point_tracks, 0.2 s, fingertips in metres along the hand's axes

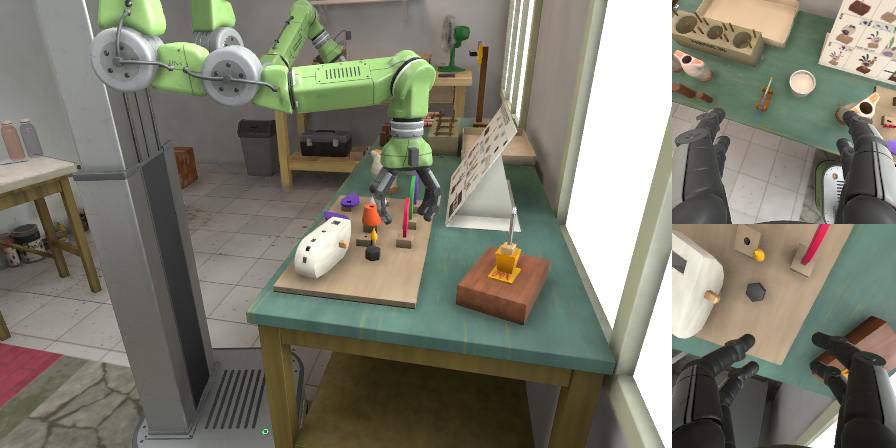R 136 -22 879, 3 94 34, 99 -8 13, 63, tips 18 -40 146, 18 39 146, -18 39 147, -18 -39 147. L 52 -472 1492, 61 72 34, 2 41 -91, 126, tips 18 74 147, 18 -74 147, -18 -74 147, -18 74 147. Base. Camera 490, -4 -91 -41
0: (405.5, 151.0, 0.838)
1: (383.6, 213.4, 0.873)
2: (424.4, 210.3, 0.884)
3 thumb: (0.018, -0.040, 0.146)
4 index: (0.018, 0.039, 0.146)
5 middle: (-0.018, 0.039, 0.147)
6 ring: (-0.018, -0.039, 0.147)
10: (328.7, 50.7, 1.451)
11: (351.8, 84.2, 1.425)
12: (349.7, 78.7, 1.558)
13 thumb: (0.018, 0.074, 0.147)
14 index: (0.018, -0.074, 0.147)
15 middle: (-0.018, -0.074, 0.147)
16 ring: (-0.018, 0.074, 0.147)
base: (0.000, 0.000, 0.000)

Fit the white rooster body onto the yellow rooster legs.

0: (403.9, 151.1, 0.840)
1: (381.8, 213.7, 0.872)
2: (421.8, 210.2, 0.888)
5 middle: (-0.018, 0.040, 0.147)
6 ring: (-0.018, -0.040, 0.147)
